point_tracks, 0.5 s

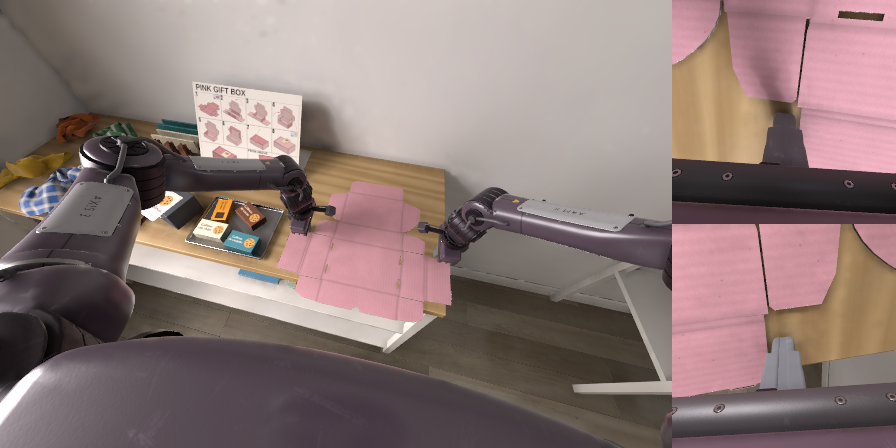R 319 92 762, 4 42 90, 22 -89 41, 0. L -95 15 817, 4 42 91, -22 89 -40, 0. Base. Head 12 55. Camera 1552, 0 -57 -82
0: (452.0, 238.4, 0.654)
1: (436.6, 255.5, 0.758)
2: (436.9, 249.5, 0.767)
10: (300.9, 210.8, 0.708)
11: (306.1, 230.1, 0.813)
12: (307.7, 224.8, 0.821)
base: (0.000, 0.000, 0.000)
head: (0.210, 0.959)

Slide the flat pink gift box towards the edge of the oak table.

0: (454.0, 244.5, 0.644)
1: (438.2, 261.2, 0.748)
2: (438.5, 255.0, 0.757)
10: (300.8, 215.7, 0.700)
11: (306.0, 234.7, 0.804)
12: (307.6, 229.2, 0.813)
